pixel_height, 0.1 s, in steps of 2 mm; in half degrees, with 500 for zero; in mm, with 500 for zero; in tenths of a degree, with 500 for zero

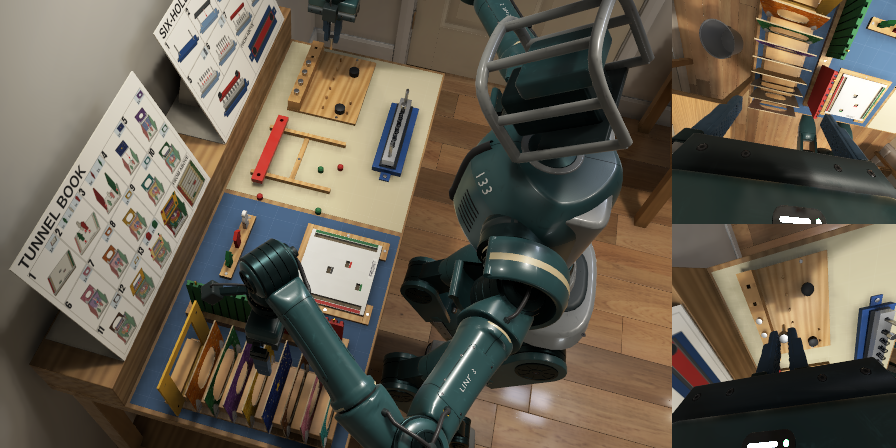R 34 1120 1248, -2 100 0, 96 2 -27, 12. L -54 984 425, 1 100 0, 26 0 97, 110. Base. Camera 2067, 3 84 54, 100 -4 0

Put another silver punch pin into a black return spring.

R349047474499500499488 L275332542 B500500500
